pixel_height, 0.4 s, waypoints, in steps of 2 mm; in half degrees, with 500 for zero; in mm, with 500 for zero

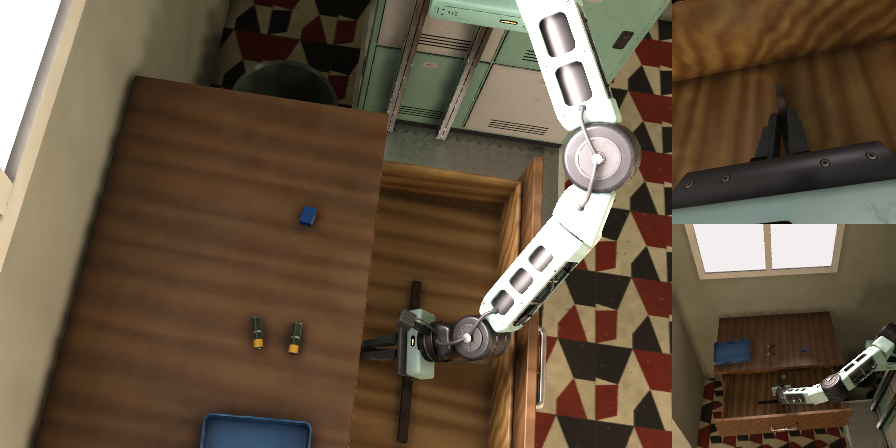R 166 1361 315, -72 69 5, 7 -1 100, 11. Camera 1946, 7 92 38, 100 -8 0

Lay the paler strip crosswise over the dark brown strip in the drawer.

R368350278499506500489
